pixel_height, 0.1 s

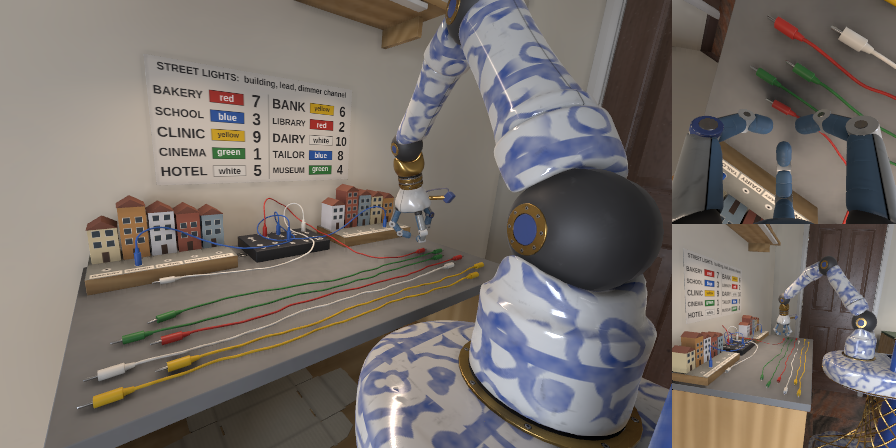R 229 233 803, 24 96 17, -78 30 -55, 28, tips 0 -22 133, 19 11 132, -19 11 133. Base. Camera 279, 1 25 97, 100 -4 0

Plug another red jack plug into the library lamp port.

R417239038500497500501i500500500m500500500 B500500500
